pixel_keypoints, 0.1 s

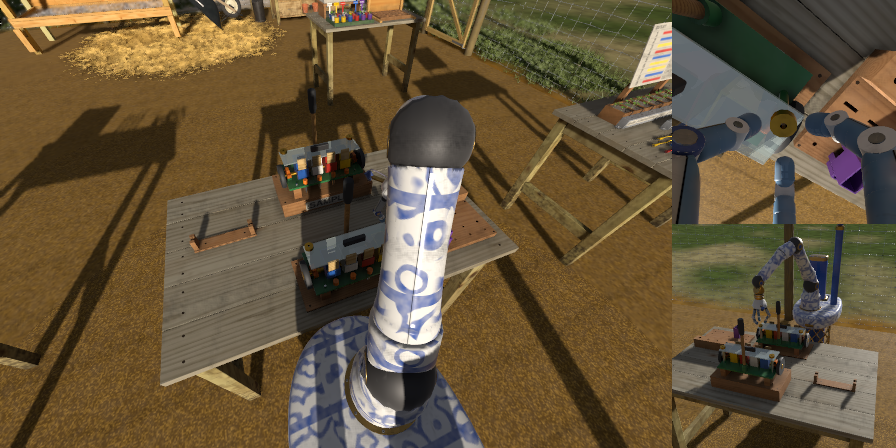R 168 -27 800, 0 64 77, 89 -34 29, 41, tips 0 -30 146, 25 14 147, -23 14 146. Base. Camera 785, 0 -64 -77

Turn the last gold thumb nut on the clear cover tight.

R561440497544490495564479498t500500500i500500500m499500500 B500500500
